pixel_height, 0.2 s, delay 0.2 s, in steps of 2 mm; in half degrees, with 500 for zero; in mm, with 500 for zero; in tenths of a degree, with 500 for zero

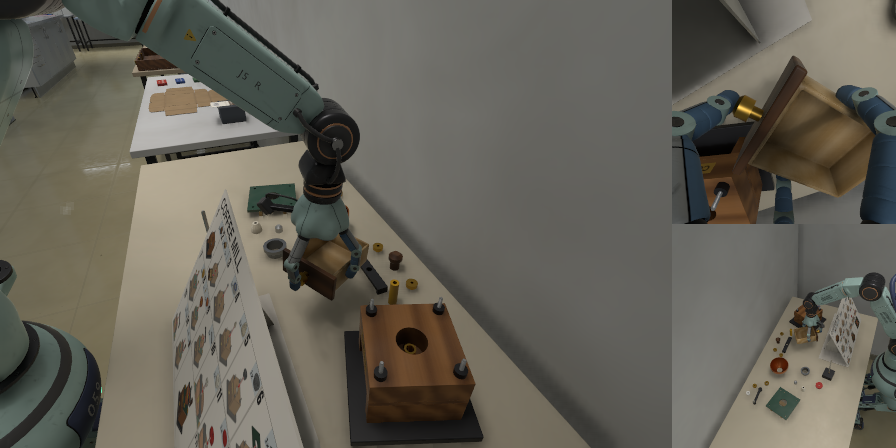R -39 416 462, -11 99 1, 58 6 81, 103, tips 0 -55 147, 55 30 147, -53 30 147. Base. Camera 1303, 0 57 82, 100 1 0

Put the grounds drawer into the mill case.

R301276439495535504485t500509500i473493499m527493498 B500500500
